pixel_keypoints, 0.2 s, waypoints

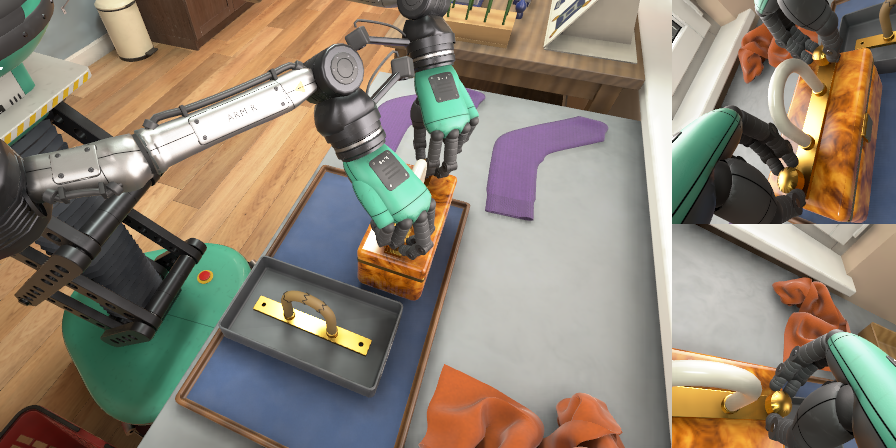R 82 15 527, 4 62 78, 68 55 -48, 20, tips 13 29 124, 24 63 125, 6 66 125, -10 40 59, -22 40 53. L 140 -95 614, 3 63 77, -29 -73 61, 20, tips 16 -28 124, 24 -63 125, 5 -64 125, -10 -40 60, -22 -40 54. Camera 1270, -3 -63 -78

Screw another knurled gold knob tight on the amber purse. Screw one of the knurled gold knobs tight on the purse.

R570419499543511491576523508t500498500i500502500m500502500r500500500l500500500 L601306501579396500599419502t500501500i500497500m500497500r500500500l501500500
